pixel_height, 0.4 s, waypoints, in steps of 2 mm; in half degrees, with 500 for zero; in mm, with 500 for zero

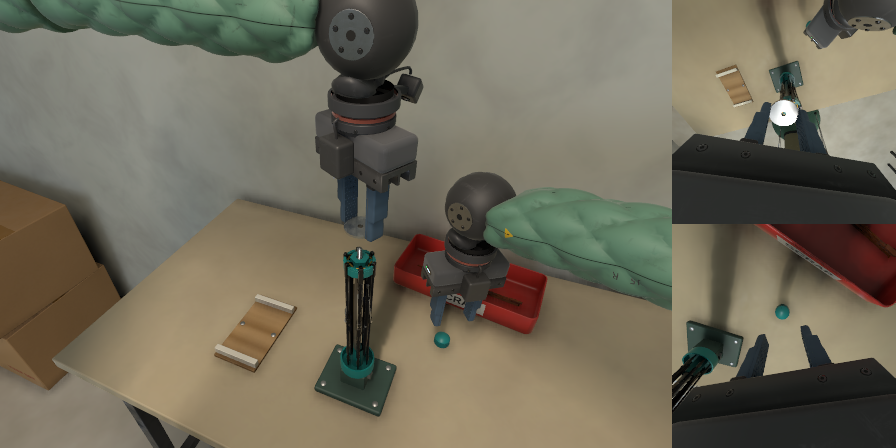R 180 494 414, -1 100 -1, 98 1 18, 46. L 26 273 372, 0 100 1, 59 0 -80, 36. Camera 1322, -1 60 80, 100 2 0

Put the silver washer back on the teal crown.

R447321398501500499500 L359236519499500500491
